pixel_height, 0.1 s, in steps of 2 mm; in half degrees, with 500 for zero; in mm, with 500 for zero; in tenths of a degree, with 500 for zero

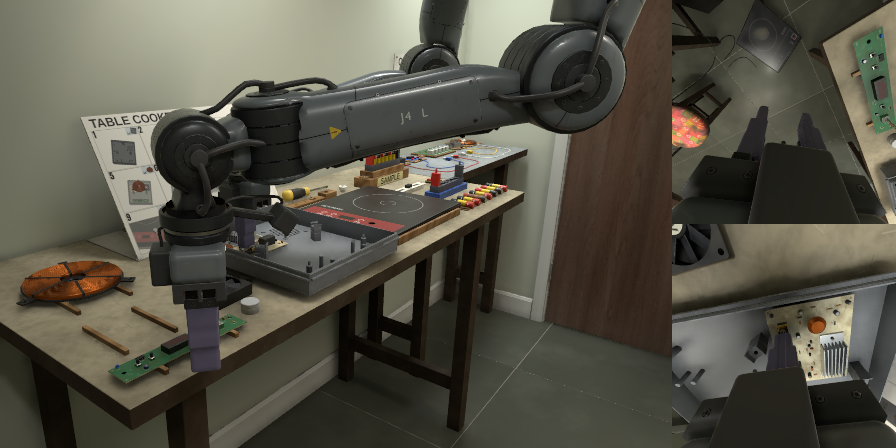R -168 350 989, 0 100 0, -80 0 61, 0. L -132 297 505, 0 100 1, -21 -1 98, 40. Base. Camera 1195, 0 30 95, 100 -2 0

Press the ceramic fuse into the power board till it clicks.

R246241420500500500501 L205345449 B500500500
